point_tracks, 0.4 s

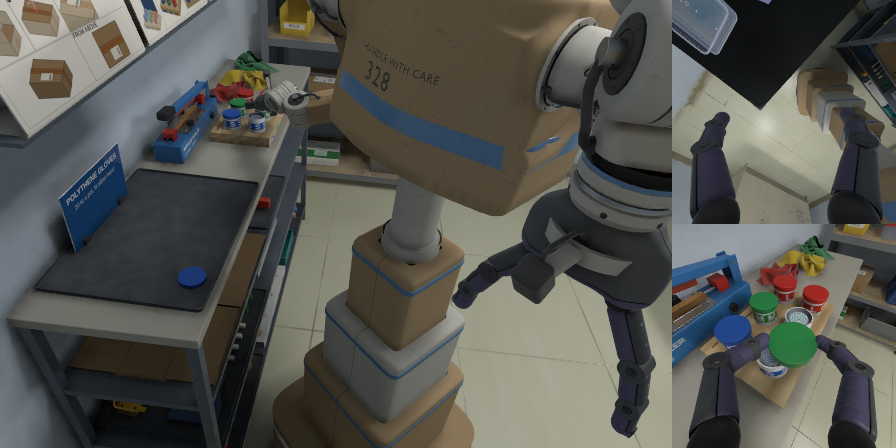R -230 -367 1420, -39 -15 91, 91 -21 36, 50, tips 0 -24 145, 0 43 146. L 164 103 377, -6 78 62, -63 -51 58, 126, tips 0 75 146, 0 -74 147. Base. Camera 722, 6 -78 -62
0: (270.7, 100.4, 1.311)
1: (249.3, 105.3, 1.408)
2: (271.3, 102.7, 1.432)
3: (0.000, -0.024, 0.145)
4: (0.000, 0.043, 0.146)
10: (596.6, 237.0, 0.303)
11: (464.9, 295.2, 0.420)
12: (625.0, 416.6, 0.335)
13: (0.000, 0.075, 0.146)
14: (0.000, -0.074, 0.147)
base: (0.000, 0.000, 0.000)

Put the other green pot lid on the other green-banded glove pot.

0: (278.9, 99.3, 1.337)
1: (259.4, 104.3, 1.435)
2: (276.2, 102.2, 1.455)
3: (0.000, -0.002, 0.137)
4: (0.000, 0.006, 0.138)
10: (596.7, 236.9, 0.303)
11: (465.0, 295.2, 0.420)
12: (625.0, 416.5, 0.335)
